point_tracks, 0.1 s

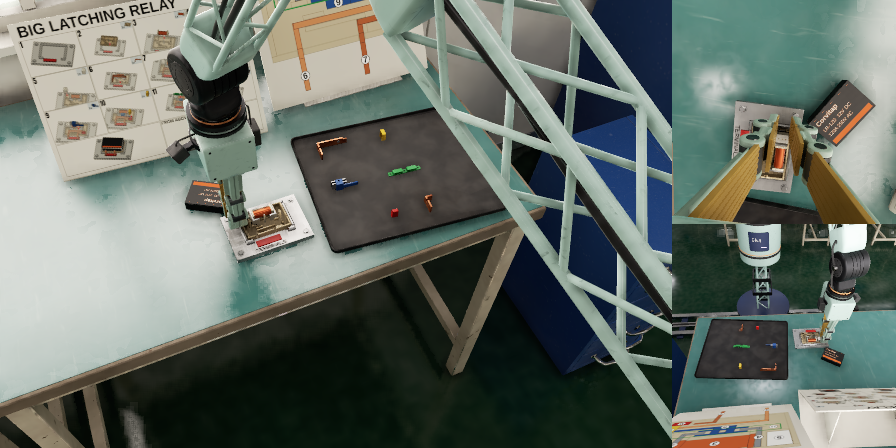R -186 -22 1160, -2 59 81, -40 -75 53, 17. Camera 975, 2 -59 -81
0: (225.9, 167.9, 1.063)
1: (236.8, 218.6, 1.150)
2: (230.5, 203.7, 1.170)

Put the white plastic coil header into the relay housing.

0: (225.9, 168.3, 1.064)
1: (237.8, 221.1, 1.148)
2: (229.8, 202.0, 1.173)
